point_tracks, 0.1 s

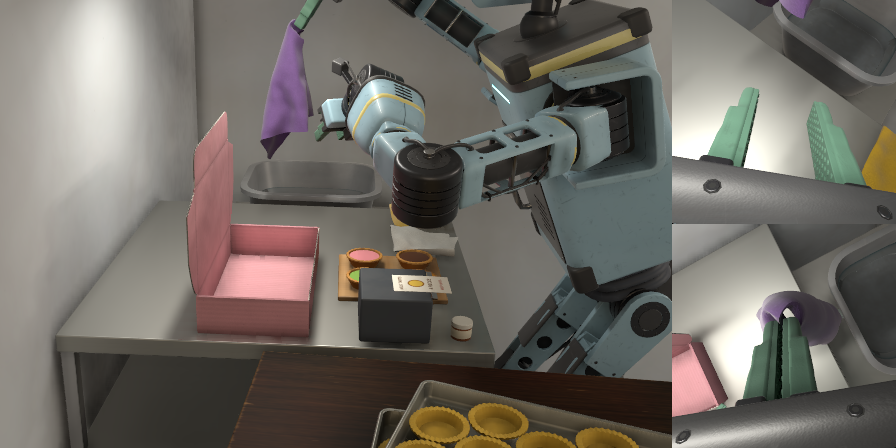R -71 -420 1581, -53 73 44, 29 -33 90, 2. L -11 -178 1500, -40 27 87, 89 -11 44, 38. Base. Camera 580, 3 -94 -35
0: (331.5, -29.3, 1.528)
1: (299.2, 21.4, 1.571)
2: (302.6, 20.4, 1.591)
10: (355.6, 108.3, 1.395)
11: (342.6, 132.0, 1.513)
12: (316.5, 133.8, 1.487)
base: (0.000, 0.000, 0.000)

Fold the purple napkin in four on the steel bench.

0: (331.6, -29.4, 1.528)
1: (299.3, 21.2, 1.572)
2: (302.5, 20.4, 1.590)
10: (363.0, 108.3, 1.414)
11: (342.4, 129.1, 1.529)
12: (318.6, 131.7, 1.497)
